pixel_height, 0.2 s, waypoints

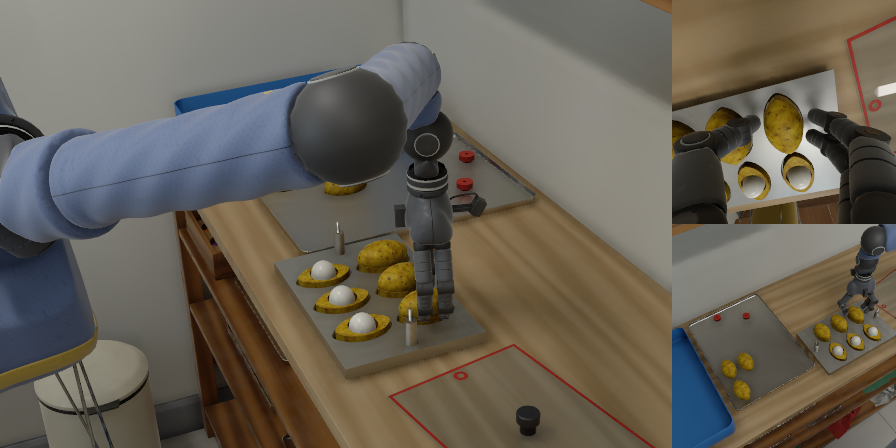R 88 903 1452, 0 100 0, 4 0 -100, 61, tips 0 -43 177, 15 40 178, -15 41 178. Base. Camera 958, -3 47 88, 100 6 0

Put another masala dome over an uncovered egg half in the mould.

R430292056500500500501t500500500i500501500m500500500 B500500500
